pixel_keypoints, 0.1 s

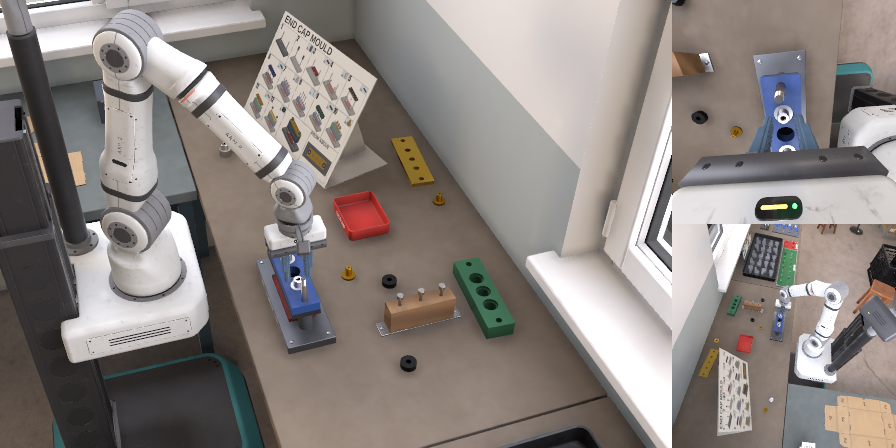R -77 96 1663, 0 75 66, -95 20 -23, 31. Base. Camera 2015, 0 -76 -65

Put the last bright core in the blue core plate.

R454466494472532495441541493 B500500500
